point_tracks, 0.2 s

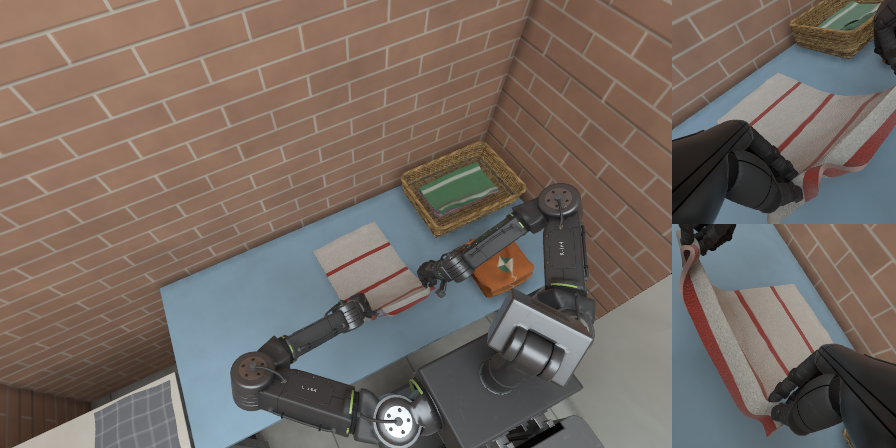R 296 194 1232, 23 63 74, -72 -41 56, 0, tips 10 35 104, 18 45 106, 1 44 106, -11 39 103, -24 40 92. L 101 275 1199, 41 60 69, 13 71 -69, 1, tips 13 -29 105, 18 -42 106, 5 -42 106, -11 -41 104, -23 -40 92. Base. Camera 1328, -7 -52 -85
0: (425.3, 263.1, 1.143)
1: (430.0, 285.2, 1.227)
2: (424.7, 282.1, 1.238)
3: (0.010, 0.035, 0.104)
4: (0.018, 0.045, 0.106)
5: (0.001, 0.044, 0.106)
6: (-0.011, 0.039, 0.103)
7: (-0.024, 0.040, 0.092)
10: (353.1, 293.2, 1.116)
11: (368.2, 314.3, 1.192)
12: (366.9, 308.4, 1.206)
13: (0.013, -0.029, 0.105)
14: (0.018, -0.042, 0.106)
15: (0.005, -0.042, 0.106)
16: (-0.011, -0.041, 0.104)
17: (-0.023, -0.040, 0.092)
base: (0.000, 0.000, 0.000)

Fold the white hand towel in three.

0: (423.3, 261.8, 1.154)
1: (428.5, 284.1, 1.236)
2: (423.2, 281.1, 1.248)
3: (0.016, 0.059, 0.092)
4: (0.016, 0.028, 0.099)
5: (0.004, 0.034, 0.102)
6: (-0.010, 0.039, 0.102)
10: (352.5, 292.9, 1.128)
11: (367.3, 314.0, 1.203)
12: (366.1, 308.5, 1.217)
13: (0.016, -0.059, 0.091)
14: (0.016, -0.025, 0.097)
15: (0.004, -0.033, 0.101)
16: (-0.010, -0.039, 0.102)
17: (-0.023, -0.041, 0.092)
